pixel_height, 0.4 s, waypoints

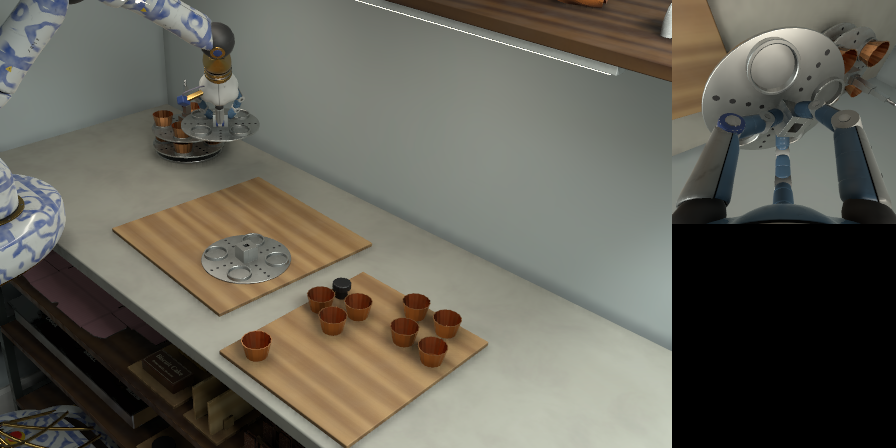R -242 744 1751, -6 88 47, -12 -47 87, 22, tips 0 -10 144, 21 10 146, -22 11 146. Base. Camera 917, 2 50 86, 100 -4 0

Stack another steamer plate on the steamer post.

R196069244501449500485t500519488i464486475m538486475 B500500500
